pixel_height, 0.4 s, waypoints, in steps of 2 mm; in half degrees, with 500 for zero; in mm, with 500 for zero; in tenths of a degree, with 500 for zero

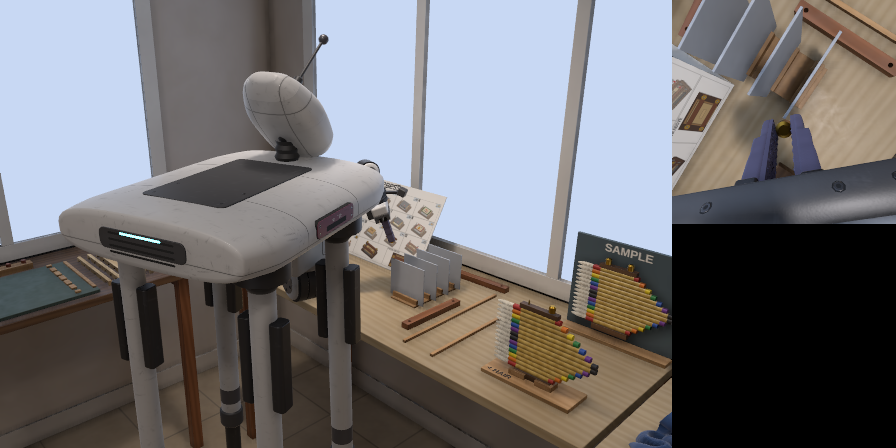R 166 685 1819, 34 94 -1, -5 1 -100, 15. Base. Camera 1665, 0 33 94, 100 1 0

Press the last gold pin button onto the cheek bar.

R415228524500503500485 B500500500
